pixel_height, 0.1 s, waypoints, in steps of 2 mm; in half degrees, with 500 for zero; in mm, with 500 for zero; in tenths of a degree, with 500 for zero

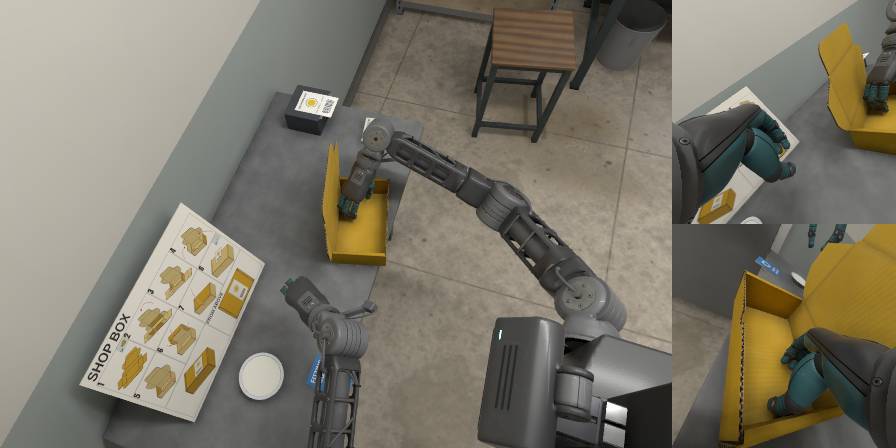R -22 1156 634, -2 100 1, -60 -1 -80, 57, tips 16 12 125, 21 85 125, 4 82 125, -12 84 121. L -144 1008 326, -15 95 26, 66 29 -69, 22, tips 15 -28 124, 21 -65 125, 4 -65 125, -12 -65 121. Base. Camera 1973, -7 89 45, 100 8 0

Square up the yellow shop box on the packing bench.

R360205408500500500501t499499500i500499500m501500500r500500500 L307294482499499500501t500500500i500500500m500499499r500499500 B500500500
